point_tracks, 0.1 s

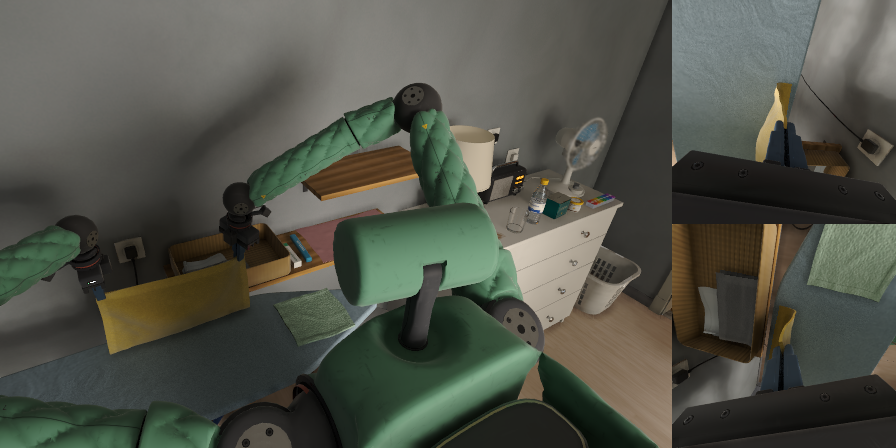R -284 92 1259, -16 75 64, 80 48 -36, 3. L -599 178 1095, -11 74 66, -49 -62 61, 3. Base. Camera 975, 4 -85 -53
0: (238.4, 223.5, 1.183)
1: (234.9, 252.5, 1.263)
2: (240.5, 256.4, 1.255)
10: (85.9, 260.7, 1.016)
11: (98.4, 289.8, 1.102)
12: (99.7, 296.2, 1.088)
base: (0.000, 0.000, 0.000)

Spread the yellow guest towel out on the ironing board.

0: (241.2, 232.1, 1.175)
1: (237.5, 260.7, 1.256)
2: (242.8, 264.0, 1.250)
10: (88.4, 271.2, 1.009)
11: (100.5, 299.3, 1.096)
12: (101.7, 305.2, 1.084)
